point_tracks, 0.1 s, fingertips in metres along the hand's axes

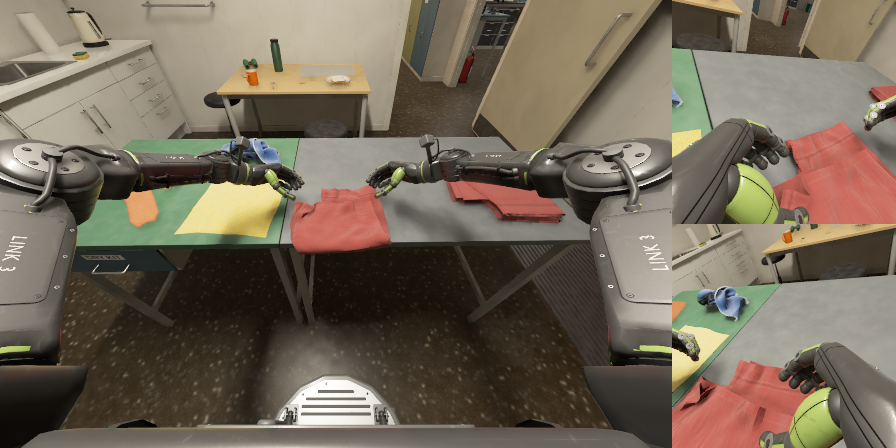R 118 -112 682, -76 56 33, -19 -67 72, 58, tips 15 10 124, 21 83 126, 4 83 125, -13 84 122, -28 86 109. L -122 -105 679, 76 57 32, -19 66 -72, 58, tips 15 -11 124, 21 -83 125, 4 -83 125, -13 -84 121, -28 -86 110. Base. Head 0 48. Camera 1327, 0 -67 -74
0: (407.7, 160.6, 0.643)
1: (377.7, 193.7, 0.655)
2: (369.8, 179.5, 0.710)
3 thumb: (0.015, 0.010, 0.124)
4 index: (0.021, 0.083, 0.126)
5 middle: (0.004, 0.083, 0.125)
6 ring: (-0.013, 0.084, 0.122)
7 little: (-0.028, 0.086, 0.109)
10: (260.4, 162.6, 0.641)
11: (290.4, 195.7, 0.651)
12: (298.7, 181.6, 0.708)
13 thumb: (0.015, -0.011, 0.124)
14 index: (0.021, -0.083, 0.125)
15 middle: (0.004, -0.083, 0.125)
16 ring: (-0.013, -0.084, 0.121)
17 little: (-0.028, -0.086, 0.110)
base: (0.000, 0.000, 0.000)
head: (0.000, 0.836)

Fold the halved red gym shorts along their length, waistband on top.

0: (411.9, 157.9, 0.633)
1: (381.3, 191.8, 0.649)
2: (373.1, 176.6, 0.703)
4 index: (0.021, 0.084, 0.126)
5 middle: (0.004, 0.084, 0.125)
7 little: (-0.028, 0.087, 0.109)
10: (256.5, 160.0, 0.633)
11: (286.9, 194.0, 0.646)
12: (295.6, 178.7, 0.701)
13 thumb: (0.015, -0.010, 0.124)
14 index: (0.021, -0.084, 0.125)
15 middle: (0.004, -0.084, 0.125)
